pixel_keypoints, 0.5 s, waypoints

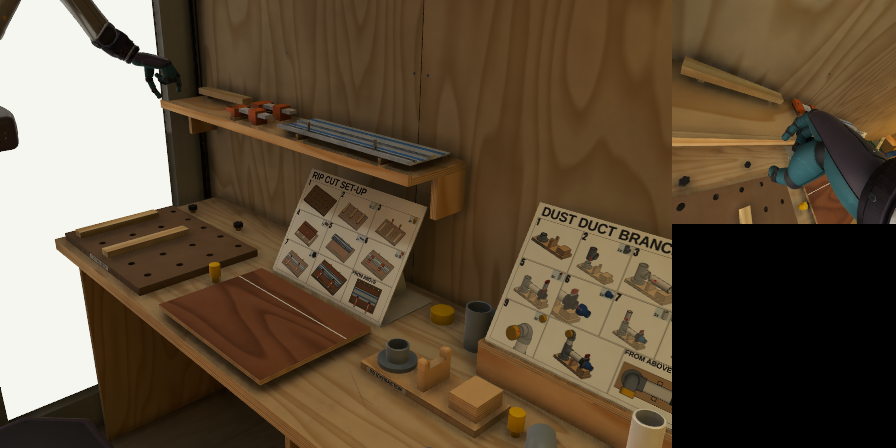R -504 -400 2018, 27 88 40, 95 -30 2, 29, tips 15 16 125, 15 77 125, 6 43 74, -10 40 66, -21 39 60. Base. Camera 811, -1 -93 -37

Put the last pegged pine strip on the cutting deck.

R372239559378297559391286571t500500500i500500500m500500500r499500500l500499500 B500500500
